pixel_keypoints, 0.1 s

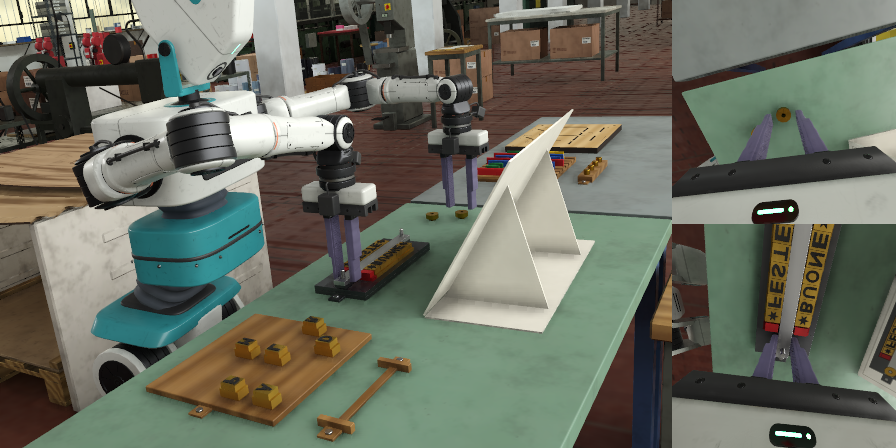R 20 89 1300, 10 95 29, 85 7 -52, 23. L 288 -50 1641, 10 95 30, 80 10 -60, 44. Camera 496, -10 -95 -30

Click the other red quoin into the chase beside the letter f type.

R503479500498569502523574498 L620397503636475502611472503
